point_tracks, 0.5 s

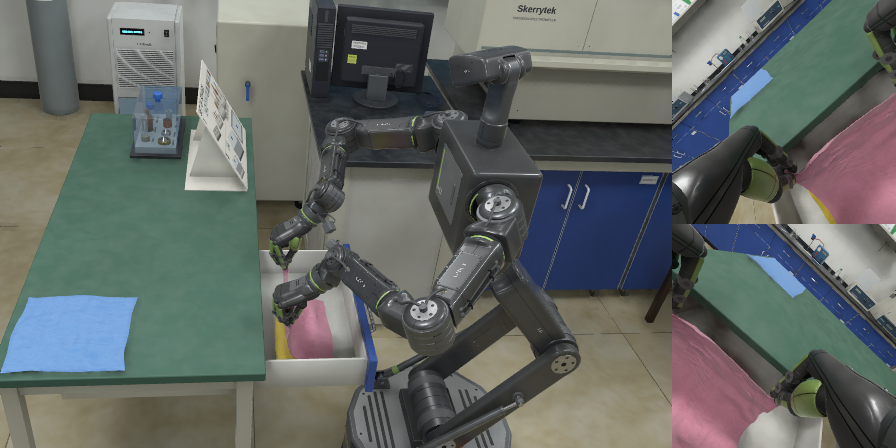R -138 105 1828, -11 84 54, -97 3 -25, 0, tips 15 43 125, 25 46 124, 7 49 127, -10 43 56, -22 42 51. L -116 226 1648, -14 83 55, 99 11 7, 0, tips 16 -37 124, 25 -47 125, 7 -45 125, -10 -43 56, -22 -42 51. Base. Camera 1918, 9 -83 -55
0: (286.4, 224.7, 1.763)
1: (286.7, 262.4, 1.830)
2: (279.3, 262.8, 1.825)
3: (0.015, 0.043, 0.125)
4: (0.025, 0.046, 0.124)
5: (0.007, 0.049, 0.127)
6: (-0.010, 0.043, 0.056)
7: (-0.022, 0.042, 0.051)
10: (291.3, 278.3, 1.583)
11: (290.4, 318.1, 1.649)
12: (282.0, 317.2, 1.648)
13: (0.016, -0.037, 0.124)
14: (0.025, -0.047, 0.125)
15: (0.007, -0.045, 0.125)
16: (-0.010, -0.043, 0.056)
17: (-0.022, -0.042, 0.051)
base: (0.000, 0.000, 0.000)

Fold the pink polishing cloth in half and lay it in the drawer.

0: (295.0, 230.6, 1.777)
1: (295.0, 267.8, 1.844)
2: (287.5, 268.1, 1.839)
3: (0.018, 0.070, 0.112)
4: (0.020, 0.036, 0.120)
5: (0.004, 0.034, 0.118)
7: (-0.021, 0.042, 0.051)
10: (300.8, 284.8, 1.596)
11: (299.0, 323.9, 1.662)
12: (290.8, 323.0, 1.660)
13: (0.016, -0.047, 0.120)
14: (0.022, -0.041, 0.122)
15: (0.006, -0.041, 0.123)
